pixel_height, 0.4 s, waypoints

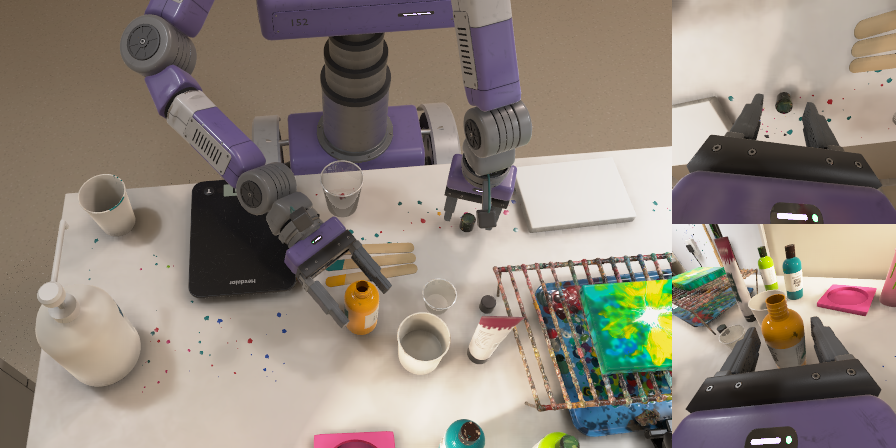R 23 870 387, 64 23 -74, -76 0 -65, 72. L 202 905 553, 0 100 0, -96 0 27, 56. Camera 941, -1 86 51, 100 2 0

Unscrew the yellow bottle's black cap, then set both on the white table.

R337262114500500500500 L477189108500500500514
